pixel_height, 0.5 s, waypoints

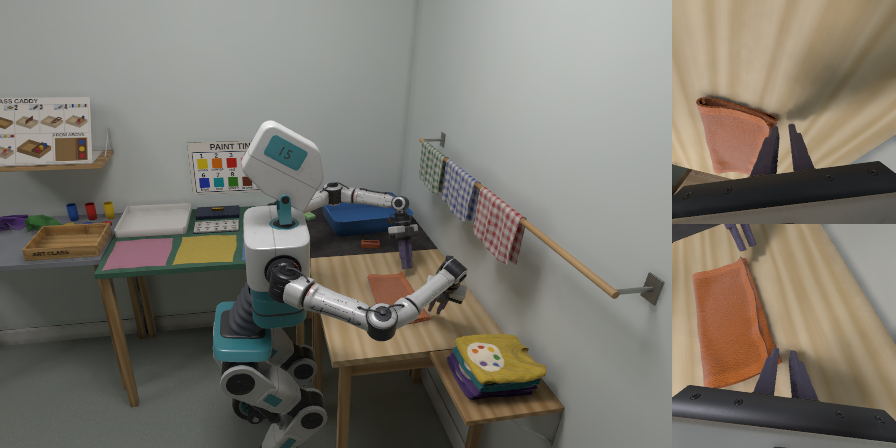R 373 977 1338, -5 89 46, 95 18 -25, 19. L 315 977 1627, 12 88 -45, 80 18 57, 18. Base. Camera 1024, 1 44 90, 100 -2 0

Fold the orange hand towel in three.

R433304076489486486504 L403257077514514490508 B500500500
